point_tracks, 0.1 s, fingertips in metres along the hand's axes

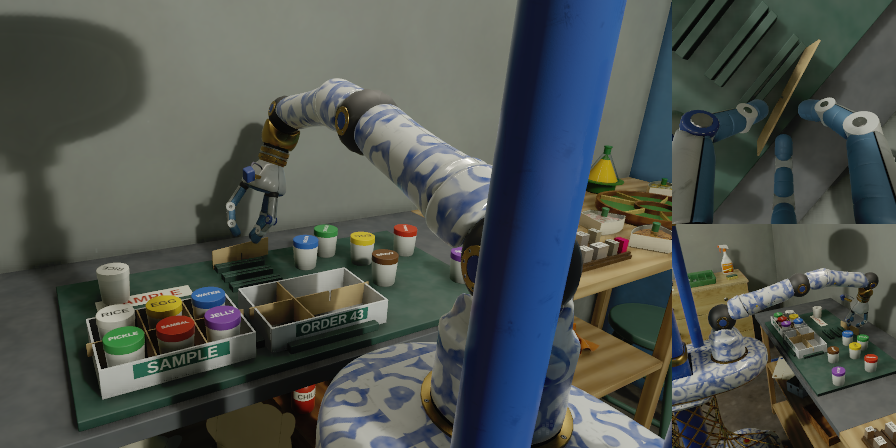R -178 18 1057, -32 95 6, -68 -27 68, 33, tips 0 -25 147, 21 12 147, -22 12 147. Base. Camera 453, 4 -94 -34
0: (266.1, 175.6, 1.049)
1: (255.5, 235.4, 1.039)
2: (240.8, 228.0, 1.075)
3 thumb: (0.000, -0.025, 0.147)
4 index: (0.021, 0.012, 0.147)
5 middle: (-0.022, 0.012, 0.147)
base: (0.000, 0.000, 0.000)

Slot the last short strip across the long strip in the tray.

0: (266.0, 182.9, 1.054)
1: (254.0, 241.7, 1.047)
2: (242.2, 235.6, 1.077)
3 thumb: (0.000, -0.020, 0.147)
4 index: (0.015, 0.009, 0.147)
5 middle: (-0.017, 0.010, 0.147)
